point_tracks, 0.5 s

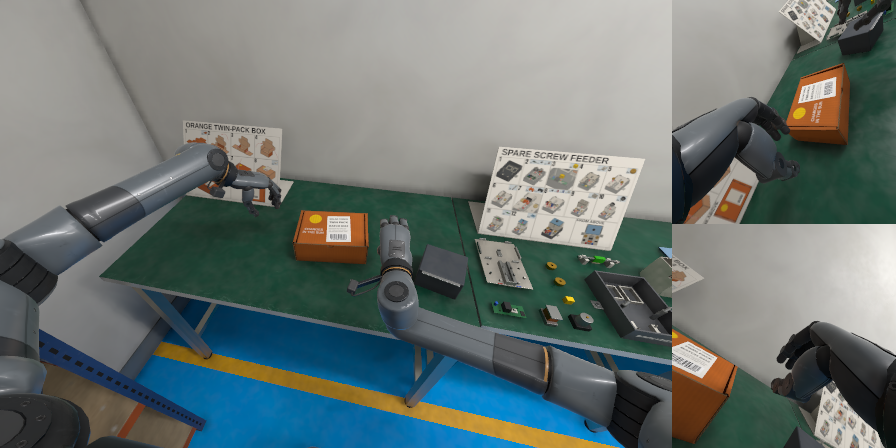R 131 31 655, 11 -6 99, 10 -99 -7, 25, tips 17 26 124, 25 67 124, 6 68 125, -14 68 121. L -205 -48 726, 7 69 72, -81 46 -36, 45, tips 17 -16 123, 26 -77 125, 6 -78 125, -15 -78 121. Base. Head 9 43. Camera 1443, 0 -73 -68
0: (389.8, 240.4, 0.536)
1: (383.8, 243.1, 0.657)
2: (385.8, 226.2, 0.654)
3: (0.017, 0.026, 0.124)
4: (0.025, 0.067, 0.124)
5: (0.006, 0.068, 0.125)
6: (-0.014, 0.068, 0.121)
10: (251.8, 171.8, 0.640)
11: (254.2, 211.3, 0.715)
12: (274.5, 201.6, 0.738)
13: (0.017, -0.016, 0.123)
14: (0.026, -0.077, 0.125)
15: (0.006, -0.078, 0.125)
16: (-0.015, -0.078, 0.121)
base: (0.000, 0.000, 0.000)
head: (0.159, 0.750)

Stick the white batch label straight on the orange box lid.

0: (389.9, 240.8, 0.534)
1: (383.8, 243.5, 0.655)
2: (385.8, 226.4, 0.652)
4: (0.025, 0.067, 0.125)
10: (251.8, 171.9, 0.641)
11: (254.3, 211.4, 0.715)
12: (274.6, 201.7, 0.738)
13: (0.016, -0.016, 0.123)
14: (0.027, -0.077, 0.125)
16: (-0.016, -0.078, 0.121)
base: (0.000, 0.000, 0.001)
head: (0.162, 0.749)
